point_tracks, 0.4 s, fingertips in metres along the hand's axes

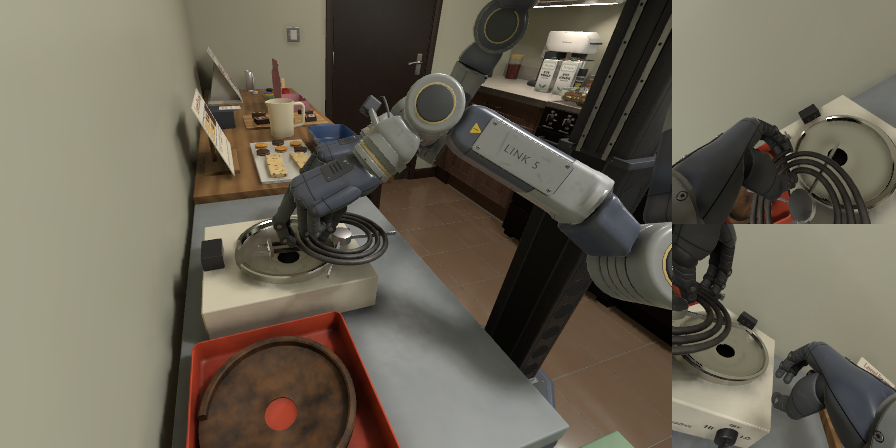R -34 -61 646, -41 81 42, -90 -26 -36, 20, tips 15 29 124, 24 64 125, 6 64 125, -10 40 66, -21 39 60. L -42 15 470, -23 77 59, 93 -2 38, 32, tips 15 -24 124, 23 -71 125, 6 -71 125, -10 -43 56, -22 -42 51. Base. Camera 417, 2 -85 -53
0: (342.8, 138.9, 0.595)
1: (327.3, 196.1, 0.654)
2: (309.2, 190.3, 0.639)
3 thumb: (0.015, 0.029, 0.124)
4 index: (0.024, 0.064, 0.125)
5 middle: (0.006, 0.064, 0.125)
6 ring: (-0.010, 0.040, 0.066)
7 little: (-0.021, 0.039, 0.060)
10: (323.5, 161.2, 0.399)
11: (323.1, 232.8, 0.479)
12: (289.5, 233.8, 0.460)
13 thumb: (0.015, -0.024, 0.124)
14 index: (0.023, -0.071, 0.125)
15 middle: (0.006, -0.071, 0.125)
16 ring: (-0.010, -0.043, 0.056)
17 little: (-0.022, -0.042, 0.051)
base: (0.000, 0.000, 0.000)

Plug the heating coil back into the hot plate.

0: (342.7, 139.0, 0.596)
1: (327.2, 196.1, 0.654)
2: (309.0, 190.3, 0.640)
10: (273.2, 150.2, 0.440)
11: (283.7, 216.5, 0.521)
12: (260.8, 218.7, 0.509)
13 thumb: (0.018, -0.055, 0.112)
14 index: (0.022, -0.055, 0.121)
15 middle: (0.006, -0.057, 0.121)
16 ring: (-0.010, -0.042, 0.056)
17 little: (-0.021, -0.042, 0.051)
